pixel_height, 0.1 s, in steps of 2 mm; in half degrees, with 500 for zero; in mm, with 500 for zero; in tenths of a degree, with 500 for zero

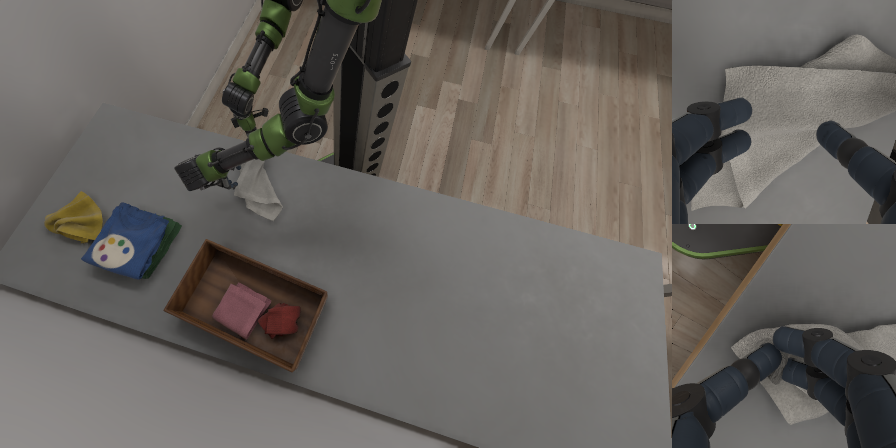R -291 1007 677, 16 94 -30, 45 -34 -82, 0, tips 0 -10 145, 12 2 145, -12 3 145. L -341 953 522, 6 98 19, 32 -20 92, 42, tips 0 30 146, 12 -29 146, -12 -29 147. Base. Camera 1835, 1 94 34, 100 -1 0

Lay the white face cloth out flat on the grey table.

R256144414t500525486i500483491m500482490 L234174440500500500501t500500500i500500501m500500500 B500500500
